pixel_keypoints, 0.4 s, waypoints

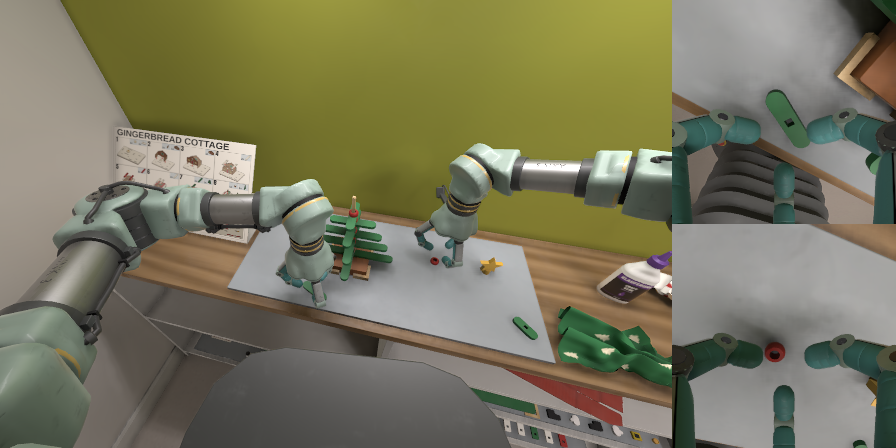R 252 69 661, 0 69 72, 91 30 -29, 37, tips 0 -27 133, 23 13 132, -23 13 133. L -52 139 599, 0 69 72, 64 -55 53, 41, tips 0 28 132, 25 -14 132, -25 -14 133. Base. Camera 567, 0 -69 -72

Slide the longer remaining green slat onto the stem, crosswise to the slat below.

R618488500589534502616548499t500500500i500500500m500500500 L473557545486589540466619537t500500500i500500500m500500500 B500500500
